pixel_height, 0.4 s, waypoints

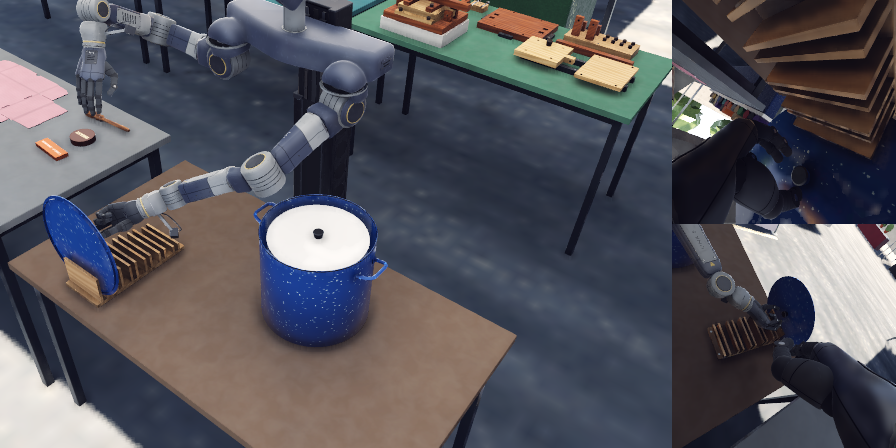R -620 944 1667, 0 99 14, -3 14 -99, 19, tips 51 87 76, 21 120 117, 4 123 122, -13 124 115, -30 109 99. L -591 1181 1324, -60 -2 -80, 70 -50 -51, 39, tips 15 -20 124, 24 -74 125, 7 -74 125, -10 -40 66, -21 -39 59. Base. Camera 1345, 3 64 77, 100 -5 0

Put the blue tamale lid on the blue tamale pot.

R103095401500500500501t500499499i500500500r500500500l500500500 L085242165501499501501t500500500i500500500m500500500r500500500l500500500
